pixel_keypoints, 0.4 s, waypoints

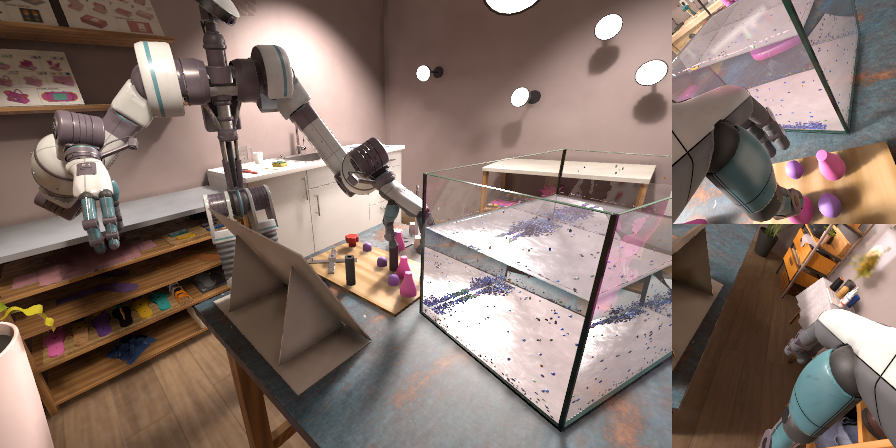R -508 19 691, 7 94 34, 47 27 -84, 119, tips 21 -14 152, 30 130 154, 6 130 155. L 188 53 808, 6 94 34, -87 -12 48, 55, tips 21 -20 153, 30 -95 155, 6 -96 155. Camera 470, -7 -94 -34

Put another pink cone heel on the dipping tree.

R260434500282499500273526500t500500500i500500500 L572486450555549450588555453t500499500i500500500m500500500
